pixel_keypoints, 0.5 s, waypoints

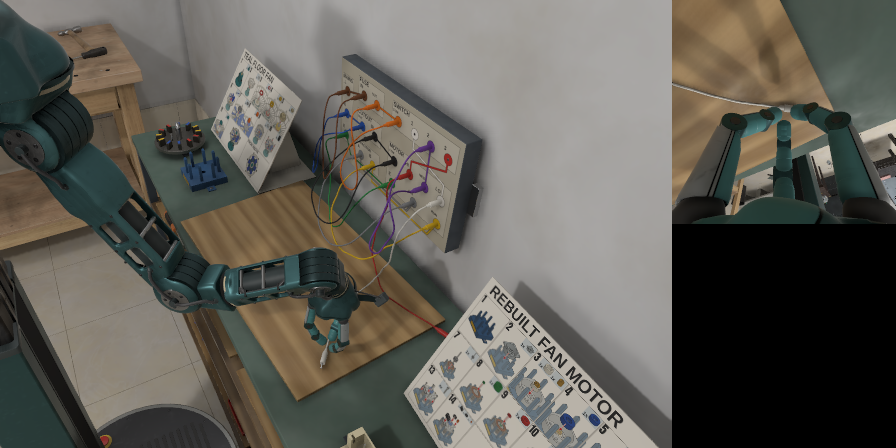R -14 234 1073, -9 81 57, -51 46 -73, 11, tips 0 -12 152, 16 9 153, -10 6 153. Base. Camera 1766, 2 -77 -63

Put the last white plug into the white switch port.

R497608502499667500488673512i500500500m500500500 B500500500
